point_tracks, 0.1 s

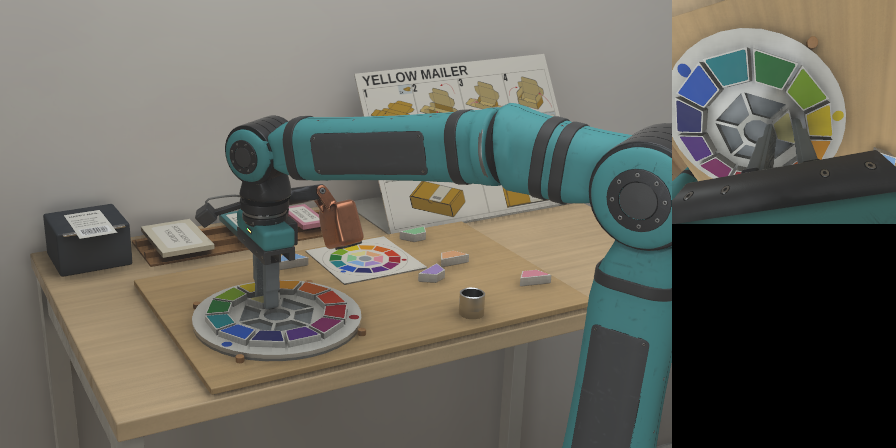R -102 105 1490, 0 93 36, -43 -32 84, 24. Camera 667, 0 -93 -36
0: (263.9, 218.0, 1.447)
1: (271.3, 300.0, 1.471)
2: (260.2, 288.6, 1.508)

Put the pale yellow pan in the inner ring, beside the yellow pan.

0: (263.6, 218.8, 1.447)
1: (272.9, 302.8, 1.465)
2: (258.0, 287.5, 1.515)
